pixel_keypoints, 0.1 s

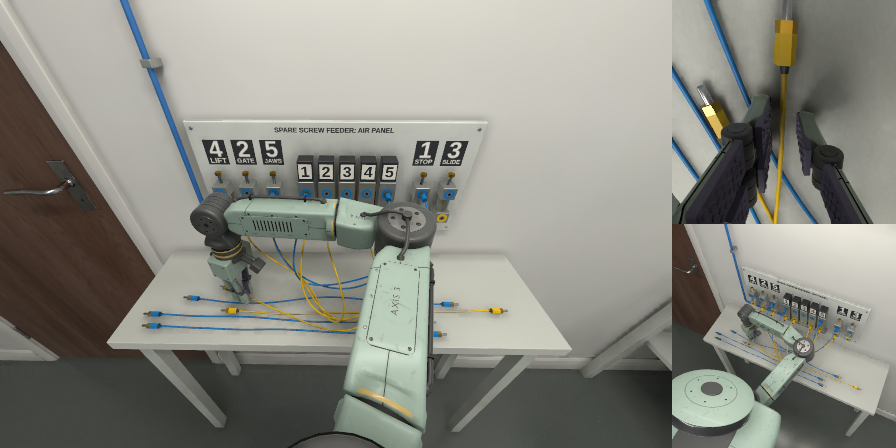R -237 175 653, 1 79 61, 36 -57 73, 18. Base. Head 0 38. Camera 561, 0 -79 -61

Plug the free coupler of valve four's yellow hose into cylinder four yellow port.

R388544486395605483408580501 B500500500
